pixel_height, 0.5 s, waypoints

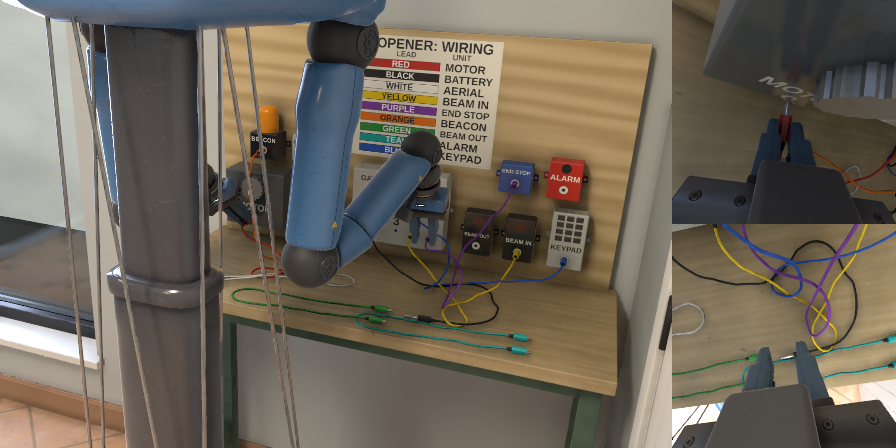R 203 514 1371, 14 92 37, 94 0 -34, 27. L -219 609 1723, 58 73 35, 81 -50 -30, 13. Base. Camera 699, 1 34 94, 100 -3 0

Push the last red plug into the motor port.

R424236185 L248215089500500500487 B500500500
